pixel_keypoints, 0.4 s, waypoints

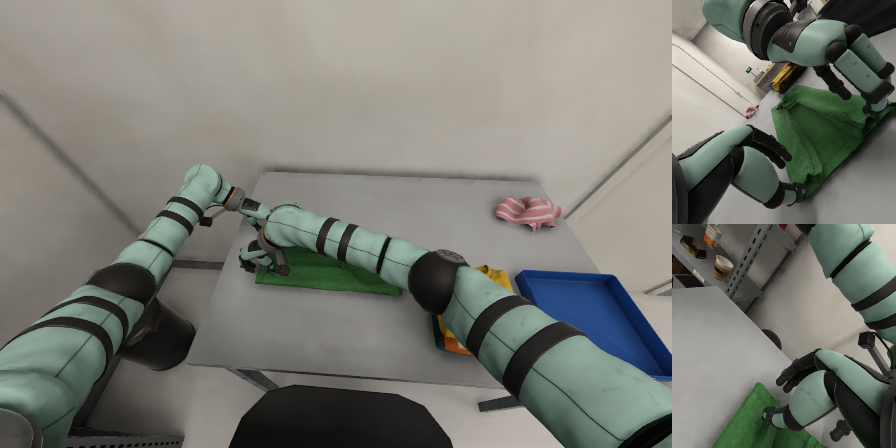R -188 112 624, 1 64 77, -99 -9 9, 29, tips 13 18 105, 17 60 105, 3 61 105. L -182 20 702, 20 64 74, -98 6 21, 30, tips 13 -18 104, 17 -61 106, 4 -60 105. Base. Camera 592, -1 -64 -77

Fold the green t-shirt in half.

R413533540436574534415571534t500500500i500501500m500501500 L419474530428518527447516524t500500500i500500500m500500500 B500500500
